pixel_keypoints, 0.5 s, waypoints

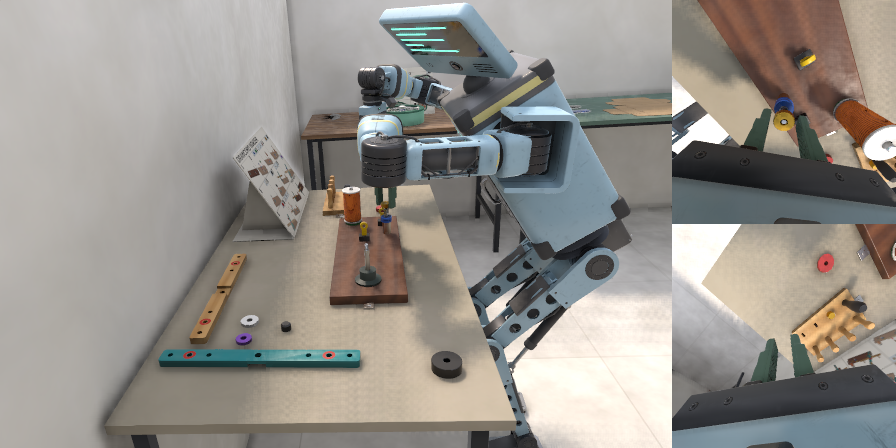R 132 -292 1734, 7 92 38, -55 35 -76, 20. L 142 -62 1422, 7 92 38, -69 -24 68, 36. Base. Camera 617, -7 -92 -38

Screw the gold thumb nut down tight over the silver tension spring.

R535321500 L547405500539469481557463520
